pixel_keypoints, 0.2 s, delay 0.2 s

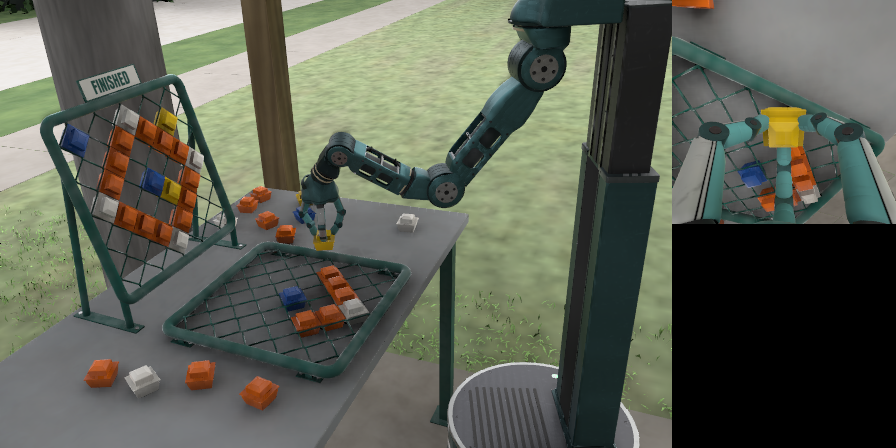R -31 21 1581, 8 90 43, 86 16 -48, 36, tips 0 -28 152, 23 13 152, -21 12 151. Base. Camera 803, -7 -90 -43

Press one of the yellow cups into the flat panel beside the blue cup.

R475473439472539436487541445t500515494i482486490m515491493
